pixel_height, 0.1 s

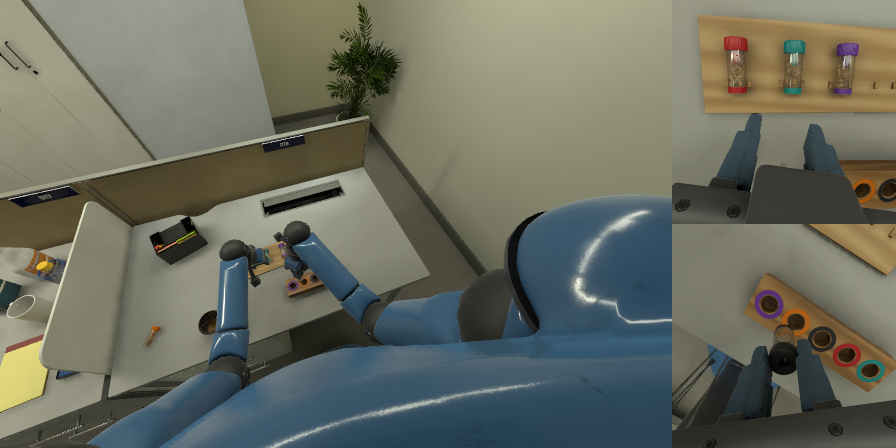R -128 775 324, -8 99 -9, 45 12 89, 26. L -291 821 378, 3 96 29, 96 -10 24, 43. Base. Camera 922, 0 83 56, 100 0 0

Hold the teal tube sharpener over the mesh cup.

R310269127507504492492 L264257085516482518500 B500500500
